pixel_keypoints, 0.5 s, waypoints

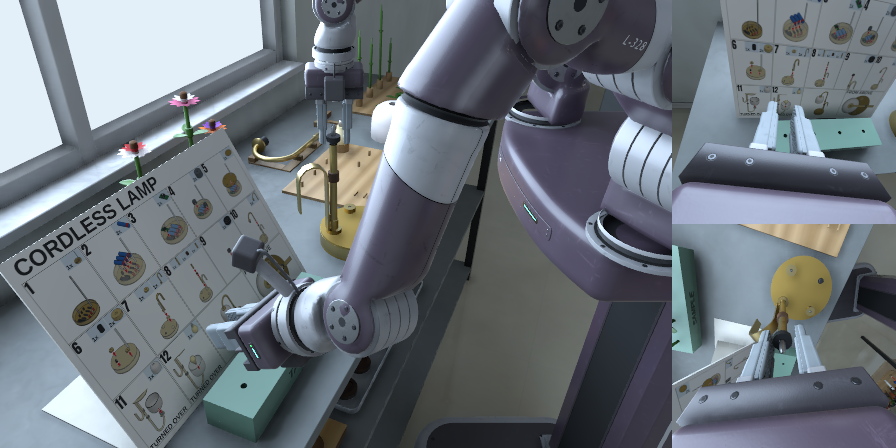R -2 -157 944, 1 83 55, 100 -1 0, 30. L -123 120 616, -68 20 70, 57 -46 68, 20. Base. Camera 1421, 0 -84 -55

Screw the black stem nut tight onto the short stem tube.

R497265499493371486503361513 L458642500 B500500500
